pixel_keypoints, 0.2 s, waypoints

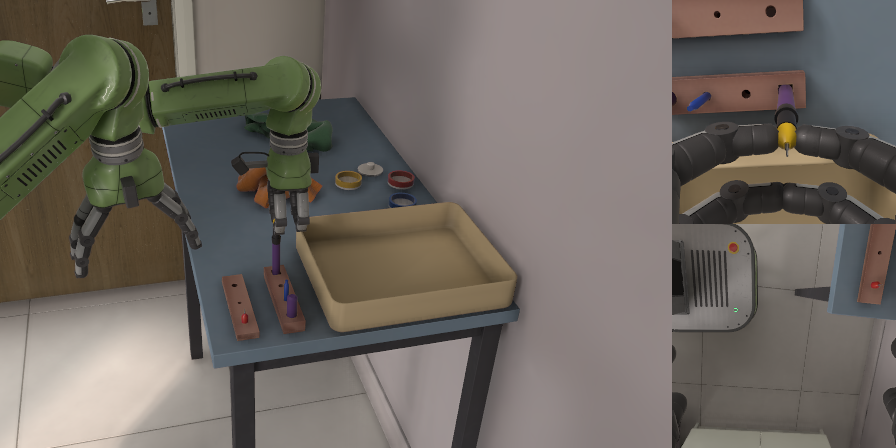R -263 28 982, -3 77 64, 92 -23 32, 126, tips 18 -74 147, 18 74 147, -18 74 147, -18 -74 147. L -82 5 1261, -5 85 53, -20 -53 83, 6, tips 18 12 130, 18 -10 131, -18 -5 129, -18 5 128. Base. Camera 789, 5 -85 -53

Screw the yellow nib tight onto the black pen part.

R287420500244551500355511500 L451413495452503493448512497t500490494i500516490m500513491r500487492 B500500500
